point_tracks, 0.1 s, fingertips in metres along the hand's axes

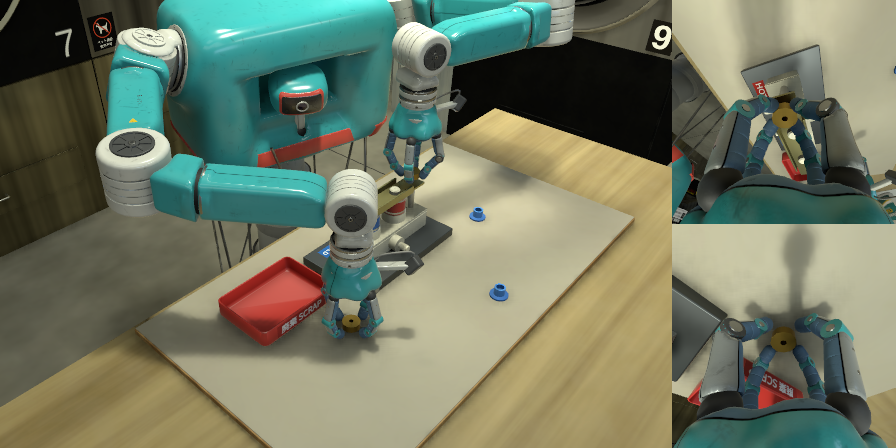R 22 146 945, 1 81 59, -68 43 -59, 36, tips 0 -25 124, 25 0 123, 0 24 123, -24 0 123. L 130 -92 1086, 0 81 58, 96 15 -22, 21, tips 0 18 123, 17 0 123, 0 -17 123, -18 0 124. Base. Camera 1477, -1 -81 -58
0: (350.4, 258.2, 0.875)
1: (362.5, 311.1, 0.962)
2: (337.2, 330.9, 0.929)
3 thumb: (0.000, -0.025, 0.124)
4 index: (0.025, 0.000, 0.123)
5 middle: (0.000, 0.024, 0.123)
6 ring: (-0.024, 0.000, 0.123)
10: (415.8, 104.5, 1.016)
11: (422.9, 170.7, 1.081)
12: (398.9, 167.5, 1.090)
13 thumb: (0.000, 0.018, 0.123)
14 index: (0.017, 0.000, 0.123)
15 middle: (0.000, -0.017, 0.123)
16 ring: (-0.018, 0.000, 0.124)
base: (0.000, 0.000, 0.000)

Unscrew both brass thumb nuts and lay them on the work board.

0: (350.3, 254.4, 0.871)
1: (362.4, 307.9, 0.958)
2: (337.0, 327.6, 0.925)
4 index: (0.024, 0.000, 0.123)
10: (415.9, 102.9, 1.014)
11: (418.7, 168.7, 1.081)
12: (403.1, 166.6, 1.087)
13 thumb: (0.000, 0.009, 0.119)
14 index: (0.003, 0.001, 0.116)
15 middle: (0.000, -0.004, 0.117)
16 ring: (-0.003, 0.001, 0.117)
